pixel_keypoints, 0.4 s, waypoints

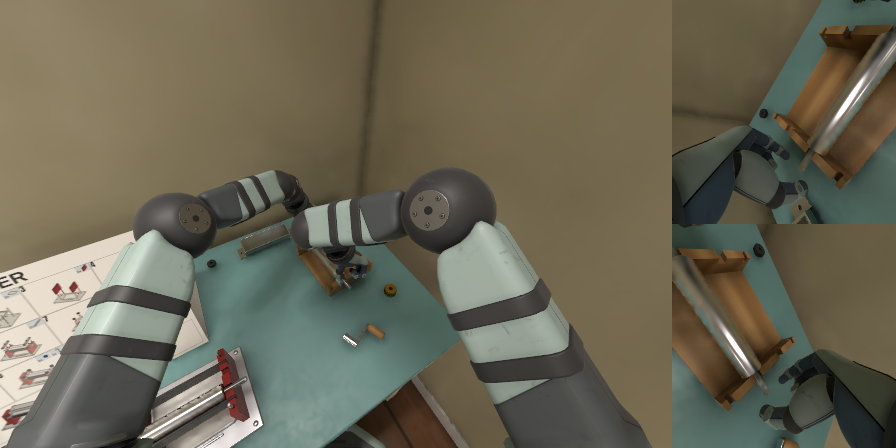R 32 143 634, -10 88 47, 78 -22 58, 21, tips 13 16 104, 12 63 105, 5 37 62, -8 34 55. L -92 20 755, -31 67 68, -78 23 -59, 20, tips 13 -17 104, 13 -62 105, 5 -37 62, -8 -34 55. Base. Camera 1480, 0 -70 -72

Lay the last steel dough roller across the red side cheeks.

R517529520506590522515582514t500503500i500496500m500500499r500500500 L479472516465514518474512511t500496500i500504500m500500500r500500500 B500500500
